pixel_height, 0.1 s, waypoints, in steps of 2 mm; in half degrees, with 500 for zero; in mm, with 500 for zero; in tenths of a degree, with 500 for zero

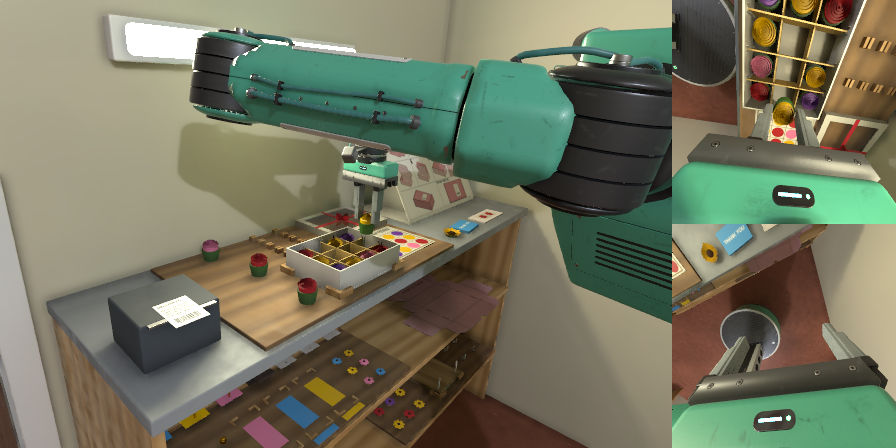R 577 122 1030, 0 100 0, 82 0 57, 110. L 80 283 859, 1 100 0, -74 1 67, 33. Base. Camera 1195, 2 33 94, 100 -4 0

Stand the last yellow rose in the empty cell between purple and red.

R570138537500500500500 L365234433500500500499 B500500500
